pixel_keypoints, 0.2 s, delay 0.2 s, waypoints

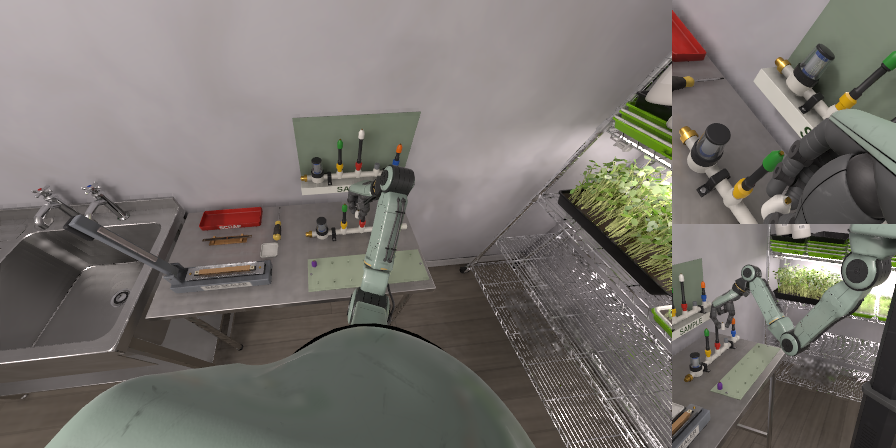R 82 -43 814, 0 63 77, -46 -69 56, 13, tips 20 40 148, 31 73 150, 9 72 149, -14 51 68. Base. Head 25 51. Camera 818, 0 -63 -78

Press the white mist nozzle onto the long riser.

R533412515531455518528450509t502512496i499493498m500495498r500500500 B500500499 E500500
